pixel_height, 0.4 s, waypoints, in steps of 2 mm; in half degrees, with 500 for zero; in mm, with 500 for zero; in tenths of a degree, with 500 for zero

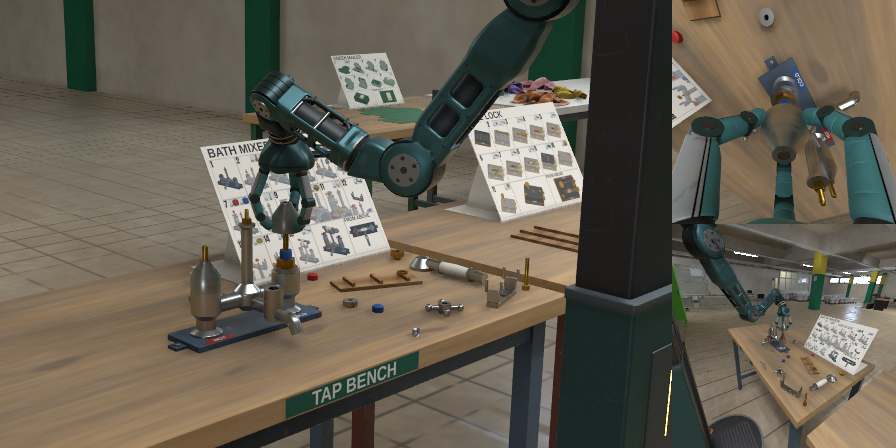R -84 424 1762, -1 100 1, -27 1 -96, 44, tips 0 -30 152, 27 15 152, -26 15 152. Base. Camera 1465, 0 24 97, 100 -1 0

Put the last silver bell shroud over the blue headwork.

R285240502500500500485t500515494i483491493m520489491 B500500500
